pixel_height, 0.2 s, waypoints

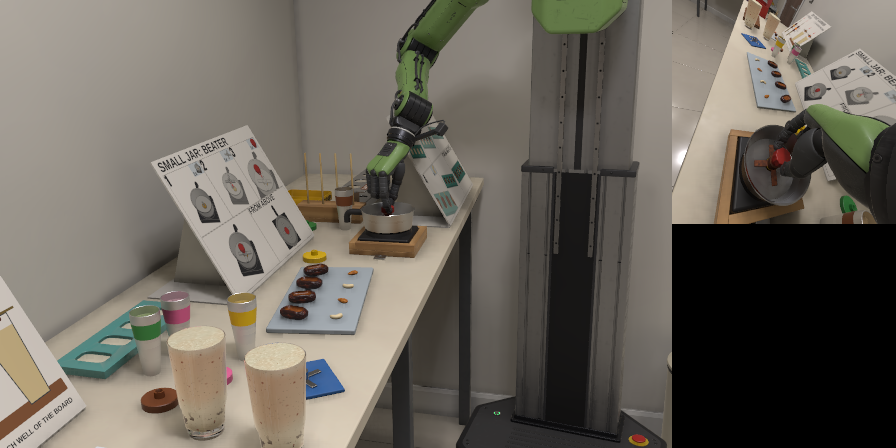R 98 416 1540, 0 100 0, -72 0 -69, 4, tips 3 33 124, 27 60 125, 6 44 70, -10 41 62. Base. Camera 510, -1 28 96, 100 5 0

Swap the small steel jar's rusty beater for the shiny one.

R388204094501499500503t496498500i504504500m500500500r500500499 B500500500
